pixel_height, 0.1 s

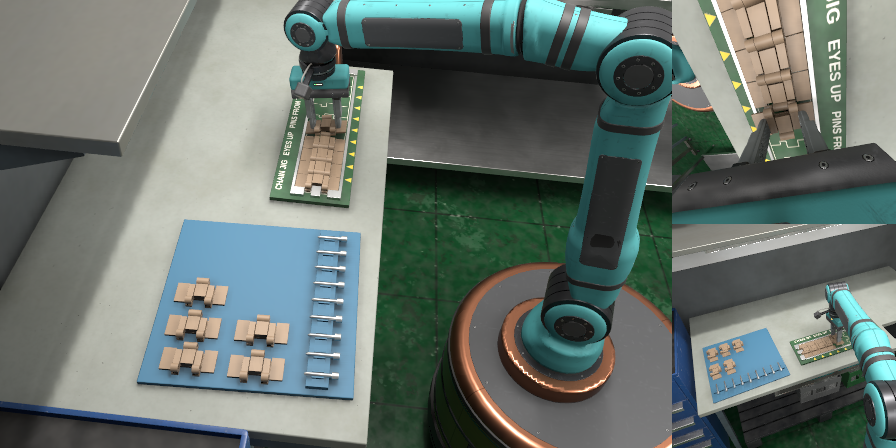R 20 853 1076, 14 99 -1, -99 14 9, 40. Camera 896, 4 73 68, 100 -5 0

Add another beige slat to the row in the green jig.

R325123037501500510490
